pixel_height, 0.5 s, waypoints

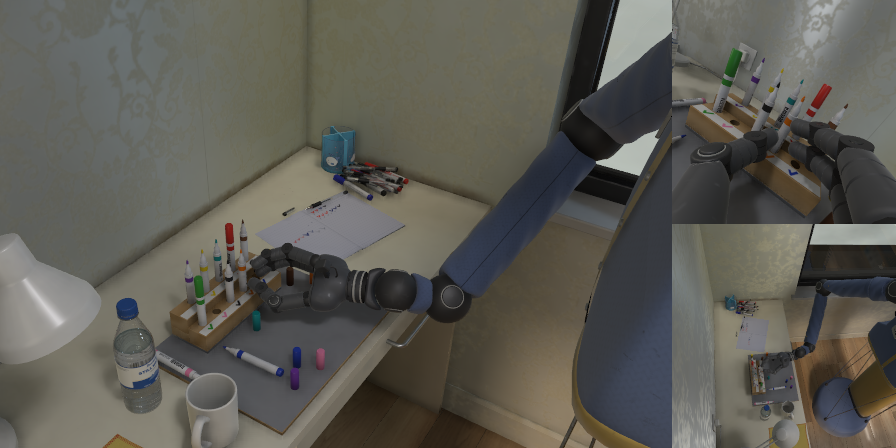R -120 828 1053, -96 11 27, 21 -40 89, 13, tips 0 -18 177, 15 17 178, -15 17 178. Base. Camera 922, 2 56 83, 100 -3 0

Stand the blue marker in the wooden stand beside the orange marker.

R272282095583471458499t500500500i500500500m500500500 B500500500
